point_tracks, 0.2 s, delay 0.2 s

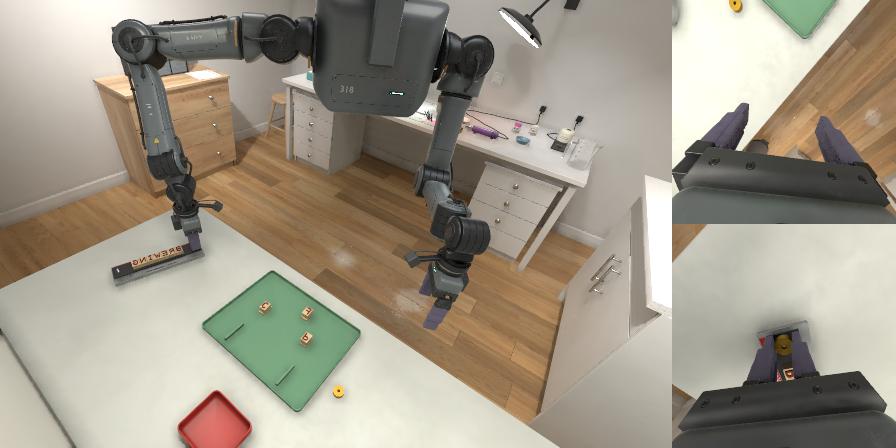R -452 60 1042, -10 77 63, 51 58 -63, 23. L 214 191 758, -21 81 55, 13 -53 83, 94. Base. Camera 1580, 10 -77 -63
0: (186.6, 212.2, 0.967)
1: (192.1, 237.8, 1.056)
2: (195.3, 246.2, 1.028)
10: (447.8, 267.4, 0.692)
11: (424.9, 288.1, 0.806)
12: (429.9, 324.8, 0.710)
base: (0.000, 0.000, 0.000)

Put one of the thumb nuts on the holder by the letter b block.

0: (186.2, 212.0, 0.966)
1: (191.7, 236.2, 1.060)
2: (194.9, 247.7, 1.022)
10: (447.6, 267.5, 0.692)
11: (424.7, 288.2, 0.805)
12: (429.7, 324.9, 0.710)
